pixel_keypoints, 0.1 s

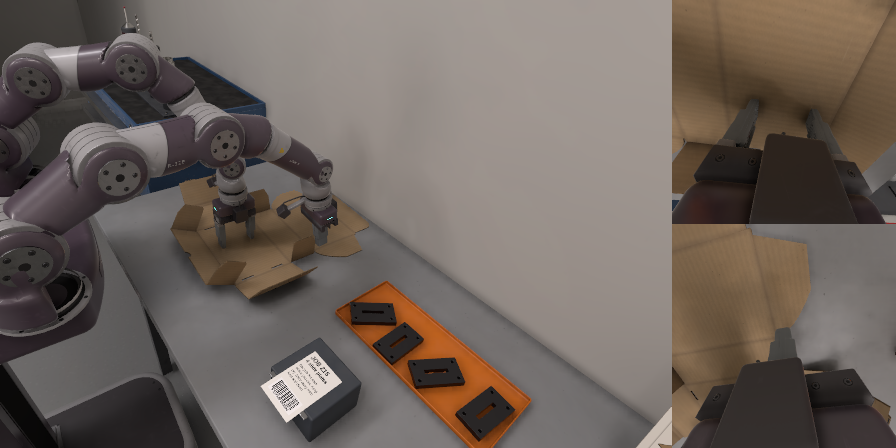R -39 41 1017, 3 74 67, 58 53 -61, 0. L -266 36 1043, -9 81 58, -80 29 -52, 70. Base. Camera 683, 9 -80 -59

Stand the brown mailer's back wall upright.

R477465485477515489483524484 L397468508384531507415516507 B500500500
